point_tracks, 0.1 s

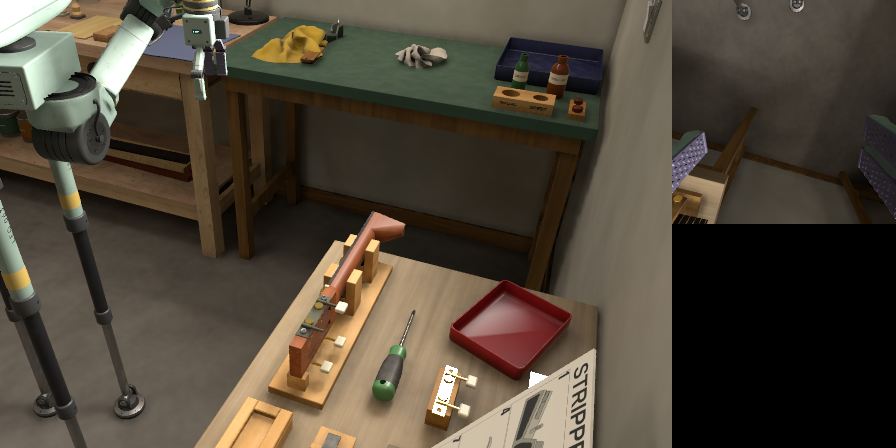R -253 -273 1175, -3 82 57, 6 -56 82, 120. Base. Camera 689, 3 -82 -57
0: (201.7, 24.3, 1.107)
1: (199.3, 99.3, 1.118)
2: (215.7, 73.0, 1.233)
base: (0.000, 0.000, 0.000)

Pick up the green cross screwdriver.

0: (201.8, 24.3, 1.107)
1: (199.3, 99.3, 1.118)
2: (215.7, 73.0, 1.233)
base: (0.002, -0.002, 0.000)
